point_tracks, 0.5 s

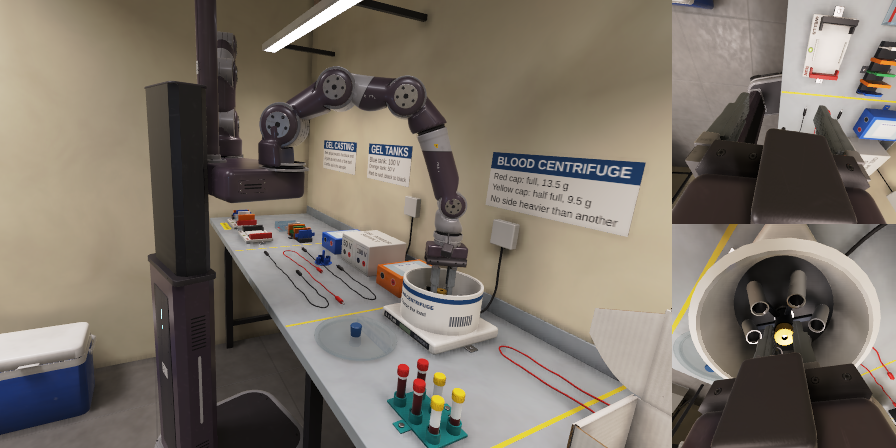R 269 169 931, -5 97 23, 99 7 -9, 26. L -446 -204 1499, -5 97 22, 93 -3 36, 94. Base. Camera 464, 5 -97 -23
0: (445.8, 244.1, 0.903)
1: (431.2, 288.3, 0.933)
2: (449.5, 289.9, 0.929)
10: (226.3, 143.6, 1.472)
11: (240.9, 173.6, 1.519)
12: (212.1, 173.1, 1.478)
base: (0.000, 0.000, 0.000)

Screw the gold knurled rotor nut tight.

0: (445.7, 244.4, 0.902)
1: (437.5, 287.8, 0.939)
2: (442.4, 290.9, 0.921)
10: (226.2, 143.6, 1.472)
11: (240.8, 173.6, 1.519)
12: (212.0, 173.1, 1.478)
